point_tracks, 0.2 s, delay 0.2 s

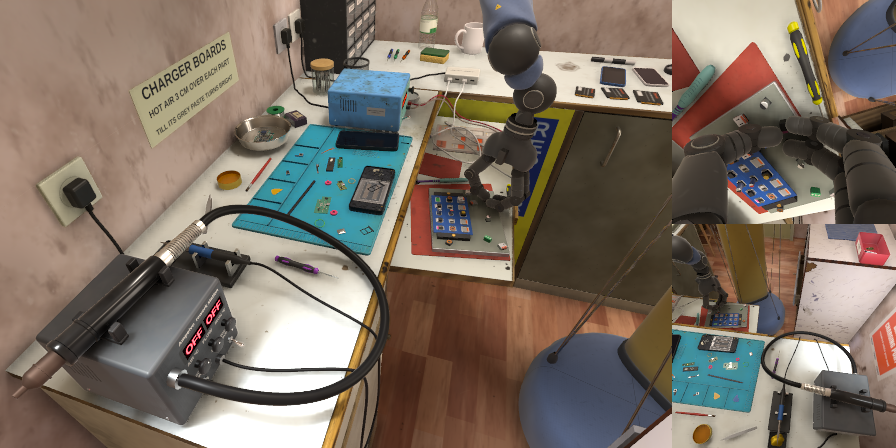R 363 -53 943, -10 77 63, 72 49 -49, 1, tips 0 -13 158, 15 11 160, -15 9 159. Base. Camera 1382, -4 -75 -66
0: (506.3, 156.7, 0.867)
1: (483.6, 198.7, 0.948)
2: (491.6, 202.8, 0.938)
3: (0.000, -0.013, 0.158)
4: (0.015, 0.011, 0.160)
5: (-0.015, 0.009, 0.159)
base: (0.000, 0.000, 0.000)

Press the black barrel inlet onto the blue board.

0: (506.7, 154.4, 0.864)
1: (484.1, 196.8, 0.945)
2: (491.8, 200.7, 0.935)
3: (0.000, -0.011, 0.157)
4: (0.015, 0.008, 0.159)
5: (-0.015, 0.008, 0.159)
